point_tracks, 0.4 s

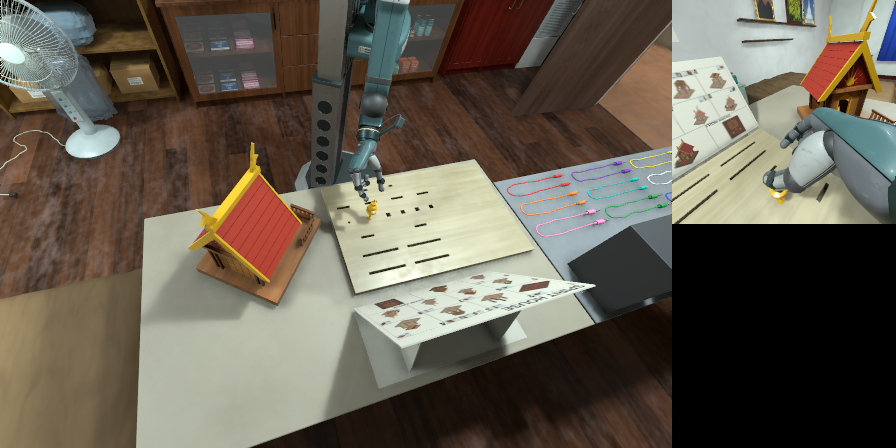R 102 -88 836, 39 87 32, -77 49 -40, 27, tips 15 18 125, 15 75 126, 6 44 74. Base. Camera 1588, 8 -54 -84
0: (356.0, 149.9, 0.797)
1: (378.0, 187.2, 0.845)
2: (365.7, 194.8, 0.826)
3: (0.015, 0.018, 0.125)
4: (0.015, 0.075, 0.126)
5: (0.006, 0.044, 0.074)
base: (0.000, 0.000, 0.000)

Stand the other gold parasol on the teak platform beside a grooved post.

0: (358.3, 150.1, 0.799)
1: (380.2, 187.2, 0.846)
2: (368.0, 194.9, 0.828)
4: (0.015, 0.076, 0.126)
